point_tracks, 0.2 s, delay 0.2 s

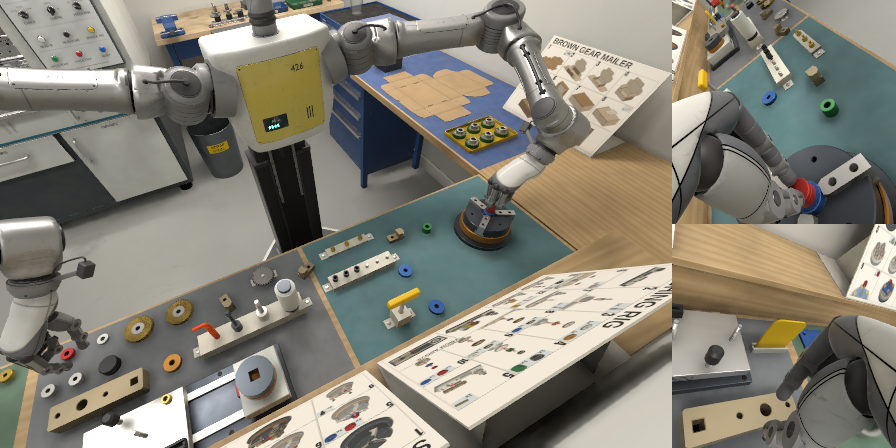R -495 245 575, 7 66 75, -28 73 -62, 10, tips 16 33 135, 17 71 136, 7 47 81, -11 43 71. L 432 -58 835, 7 65 75, 90 -36 23, 0, tips 17 -39 135, 18 -61 136, 7 -47 80, -11 -44 71. Camera 732, -6 -66 -75
0: (18.6, 327.2, 0.485)
1: (78.9, 344.8, 0.585)
2: (65.9, 360.9, 0.566)
3: (0.016, 0.033, 0.135)
4: (0.017, 0.071, 0.136)
5: (0.007, 0.047, 0.081)
6: (-0.011, 0.043, 0.071)
10: (508.9, 167.1, 0.744)
11: (495.9, 200.6, 0.837)
12: (490.2, 203.1, 0.832)
13: (0.017, -0.039, 0.135)
14: (0.018, -0.061, 0.136)
15: (0.007, -0.047, 0.080)
16: (-0.011, -0.044, 0.071)

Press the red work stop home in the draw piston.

0: (18.6, 327.2, 0.485)
1: (79.1, 344.8, 0.585)
2: (65.9, 361.0, 0.566)
4: (0.017, 0.072, 0.136)
10: (508.2, 168.1, 0.747)
11: (495.3, 201.4, 0.840)
12: (489.6, 203.9, 0.835)
13: (0.018, -0.045, 0.135)
14: (0.018, -0.053, 0.135)
